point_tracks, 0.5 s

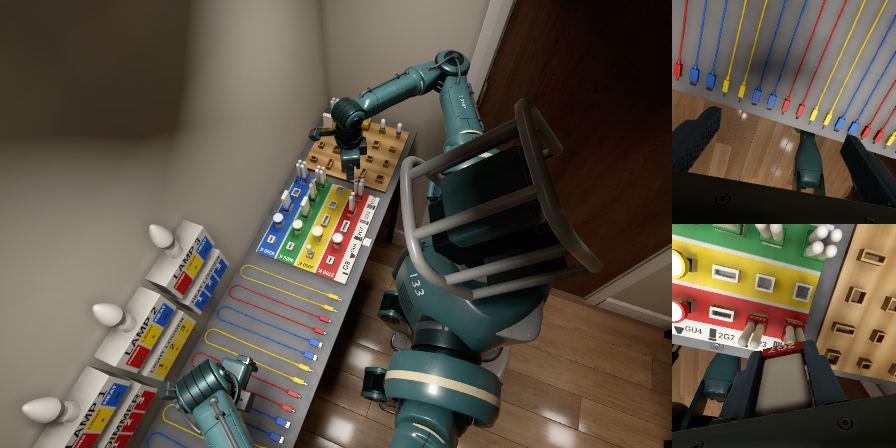R 37 -148 1076, 5 48 88, -8 -87 48, 35. L -183 337 750, 4 48 87, 27 -85 46, 110. Base. Camera 1045, -4 -48 -87
0: (347.6, 139.8, 0.971)
1: (349.3, 177.1, 1.063)
2: (347.4, 161.1, 1.090)
10: (220.9, 392.7, 0.645)
11: (251.7, 364.9, 0.780)
12: (225.9, 436.7, 0.720)
base: (0.000, 0.000, 0.000)

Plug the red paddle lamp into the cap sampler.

0: (343.0, 167.3, 0.943)
1: (343.2, 197.9, 1.043)
2: (345.2, 191.8, 1.052)
